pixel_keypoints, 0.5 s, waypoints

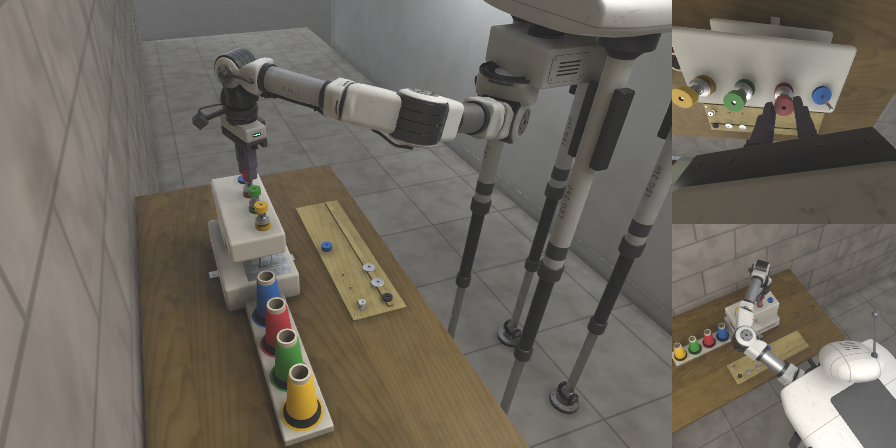R -192 -116 1075, -1 81 58, -61 -46 64, 26. Base. Camera 775, 0 -81 -58

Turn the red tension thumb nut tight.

R406344500407426501416414500 B500500500
